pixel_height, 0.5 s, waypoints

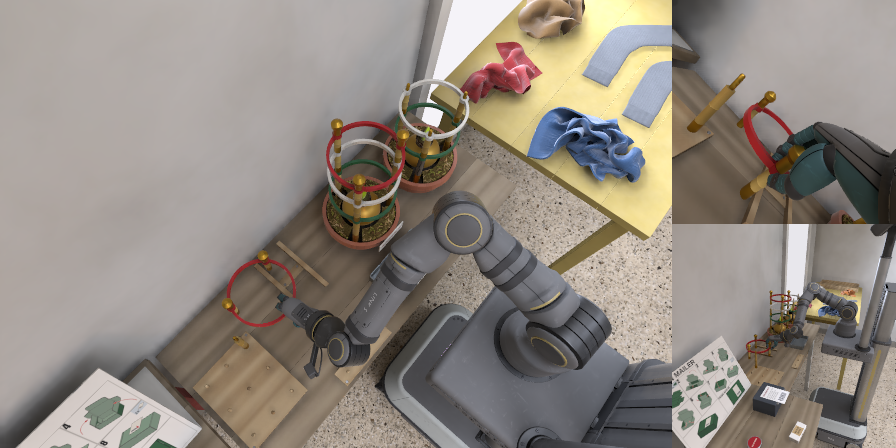R -122 1009 214, -26 94 24, -70 -35 62, 11, tips 11 26 104, 21 49 105, 5 50 105. Base. Camera 1106, -1 92 39, 100 2 0

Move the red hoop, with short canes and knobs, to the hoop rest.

R289311079500500501489t505520493i497488495m500492497 B500500500
